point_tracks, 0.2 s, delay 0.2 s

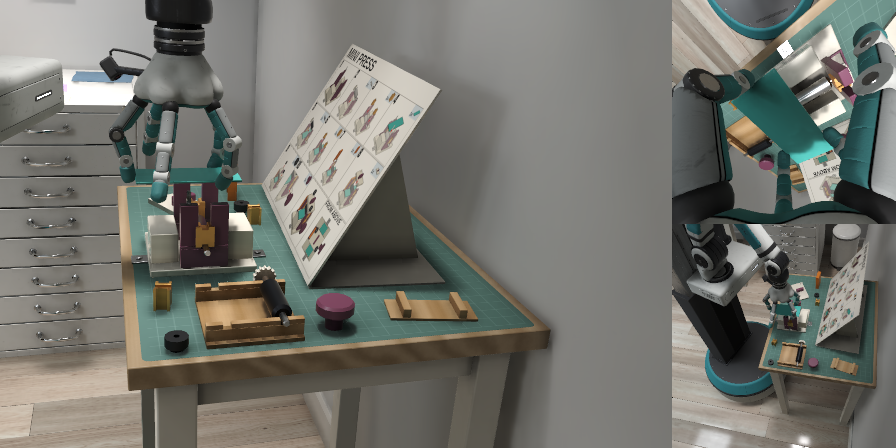R -199 -67 909, -8 93 35, 95 -3 30, 104, tips 0 -61 147, 98 -32 140, 35 48 146, -35 48 146, -100 -32 140. Base. Camera 411, 7 -93 -35
0: (178.4, 75.0, 0.868)
1: (127.6, 170.7, 0.891)
2: (227.0, 169.6, 0.928)
3: (0.000, -0.061, 0.147)
4: (0.098, -0.032, 0.140)
5: (0.035, 0.048, 0.146)
6: (-0.035, 0.048, 0.146)
7: (-0.100, -0.032, 0.140)
base: (0.000, 0.000, 0.000)

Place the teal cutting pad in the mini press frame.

0: (191.2, 80.6, 0.911)
1: (148.5, 171.3, 0.938)
2: (231.4, 170.4, 0.970)
3: (0.000, -0.058, 0.147)
4: (0.097, -0.031, 0.140)
5: (0.029, 0.045, 0.146)
6: (-0.029, 0.046, 0.146)
7: (-0.104, -0.034, 0.136)
